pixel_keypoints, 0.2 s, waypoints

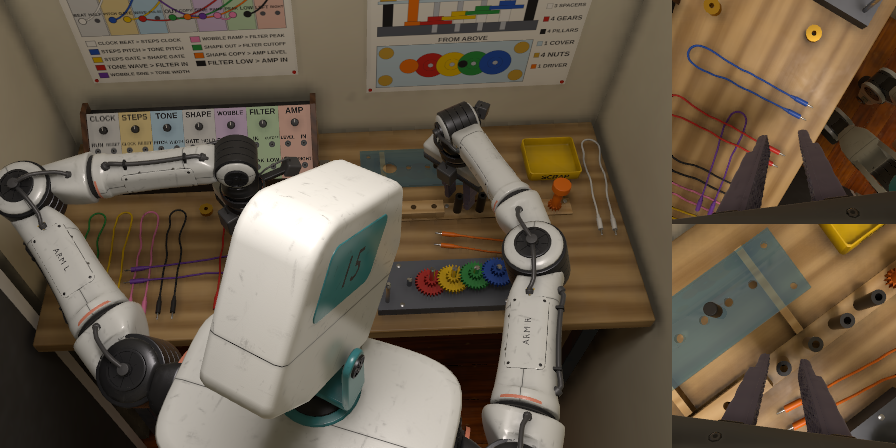R 248 -55 1398, 17 44 88, 73 55 -41, 36. L -135 56 1220, 4 57 82, 61 64 -47, 36. Base. Camera 1178, -3 -57 -82

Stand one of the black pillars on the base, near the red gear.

R621413500618453495626461506 L413487500432562500414531500 B500500500
